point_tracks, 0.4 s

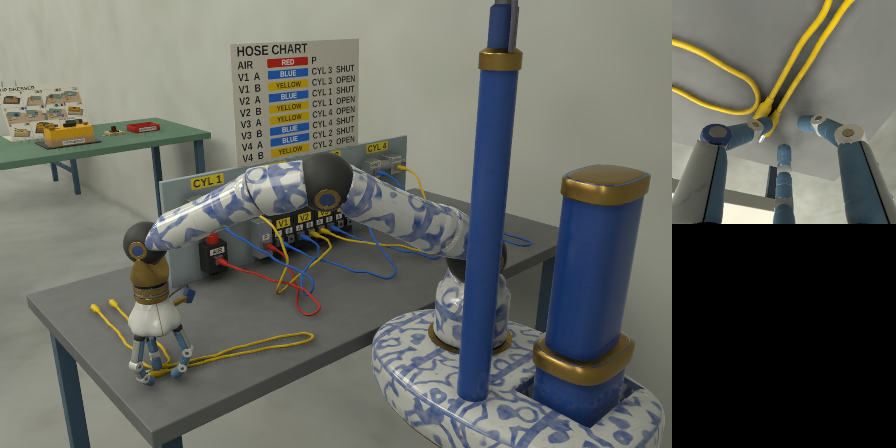R -322 270 1122, 0 94 33, 51 28 -81, 34, tips 0 -23 145, 23 13 146, -22 13 147. Base. Camera 647, 0 -94 -33
0: (152.9, 311.3, 1.082)
1: (155.6, 363.0, 1.144)
2: (163.9, 377.0, 1.100)
3: (0.000, -0.023, 0.145)
4: (0.023, 0.013, 0.146)
5: (-0.022, 0.013, 0.147)
base: (0.000, 0.000, 0.000)

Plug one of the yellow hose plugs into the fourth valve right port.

0: (153.6, 316.6, 1.086)
1: (156.3, 367.7, 1.149)
2: (165.1, 382.5, 1.102)
3: (0.000, -0.027, 0.147)
4: (0.022, 0.013, 0.147)
